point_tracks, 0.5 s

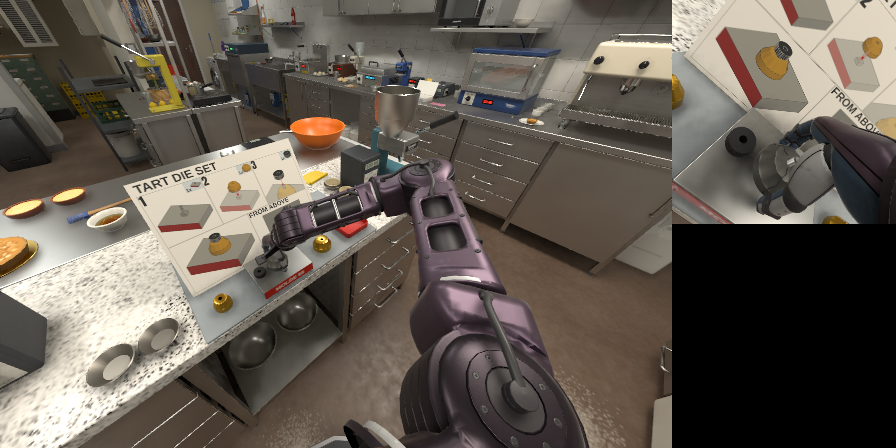R -160 98 623, 0 76 65, -66 -49 57, 62, tips 12 3 104, 20 77 106, 6 77 106, -9 34 55, -18 33 50. Base. Head -43 41. Camera 536, 0 -76 -65
0: (267.3, 225.9, 0.544)
1: (284.1, 268.1, 0.600)
2: (268.4, 250.6, 0.646)
3: (0.012, 0.003, 0.104)
4: (0.020, 0.077, 0.106)
5: (0.006, 0.077, 0.106)
6: (-0.009, 0.034, 0.055)
7: (-0.018, 0.033, 0.050)
base: (0.000, 0.000, 0.000)
head: (-0.745, 0.711)

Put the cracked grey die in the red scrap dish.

0: (267.3, 225.9, 0.545)
1: (281.4, 265.1, 0.607)
2: (270.8, 253.2, 0.639)
3: (0.017, 0.058, 0.085)
4: (0.018, 0.049, 0.102)
5: (0.005, 0.048, 0.098)
6: (-0.009, 0.034, 0.053)
7: (-0.017, 0.033, 0.048)
